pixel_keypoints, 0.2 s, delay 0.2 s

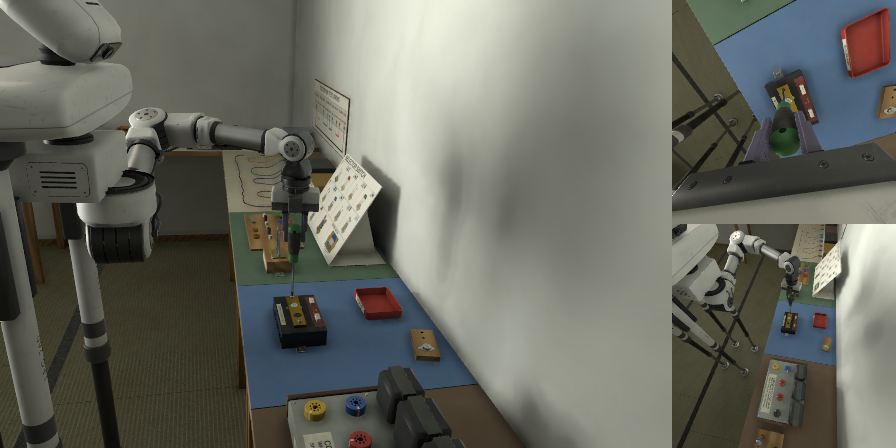R -101 30 1223, -6 93 37, 100 3 8, 31. Base. Camera 709, 7 -93 -37

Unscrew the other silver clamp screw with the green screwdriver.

R459448502451520493465515510 B500500500
